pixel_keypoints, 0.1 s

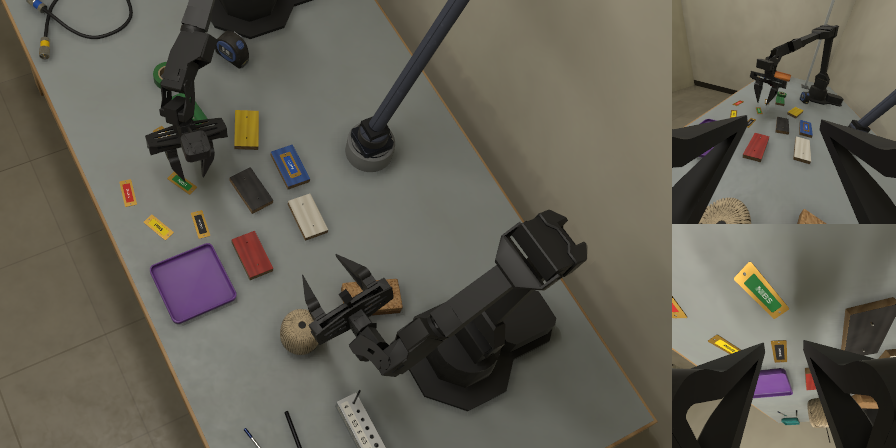R -279 -97 1764, 4 78 63, 93 -26 26, 35. L -21 81 1537, -53 -70 49, 84 -51 18, 66. Camera 1603, 11 -46 -88

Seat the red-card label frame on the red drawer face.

R328352498325434498352424498 L524648500
